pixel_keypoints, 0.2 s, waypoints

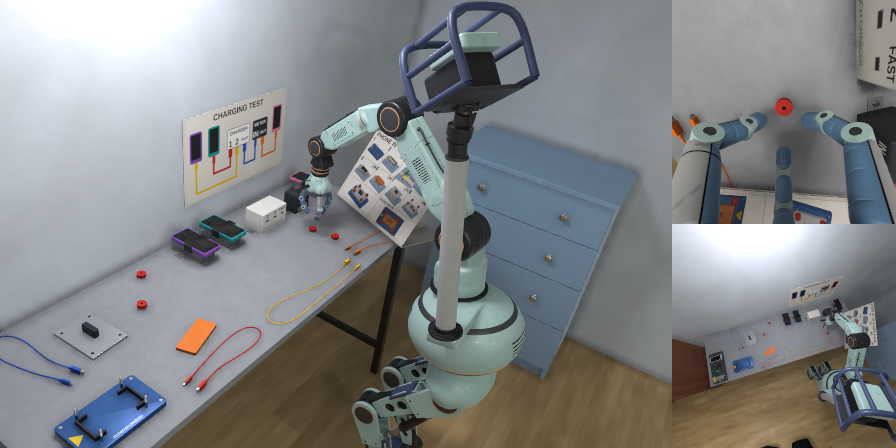R -70 -42 1988, -11 85 51, -18 -53 83, 44, tips 0 -30 147, 26 15 146, -26 15 147. Base. Camera 1072, 11 -85 -51

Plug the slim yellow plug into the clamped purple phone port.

R482442504479494506478482502t500500500i500500500m500500500
